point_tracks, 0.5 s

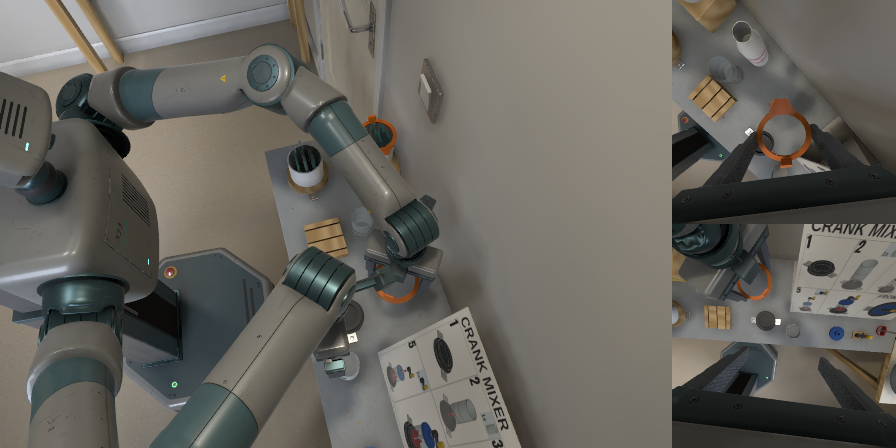R -11 176 761, 3 41 91, 18 89 -41, 128. L 124 113 937, 4 41 91, 94 30 -18, 95. Camera 1062, -3 -42 -91
0: (324.3, 311.8, 0.652)
1: (320.7, 286.6, 0.791)
2: (336.3, 374.6, 0.730)
10: (400.9, 258.2, 0.828)
11: (422.7, 287.0, 0.927)
12: (369.0, 269.1, 0.947)

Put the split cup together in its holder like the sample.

0: (324.3, 311.6, 0.652)
1: (320.7, 286.5, 0.791)
2: (336.2, 374.4, 0.730)
10: (361.3, 200.0, 0.869)
11: (368.5, 245.2, 0.962)
12: (350.4, 203.1, 0.999)
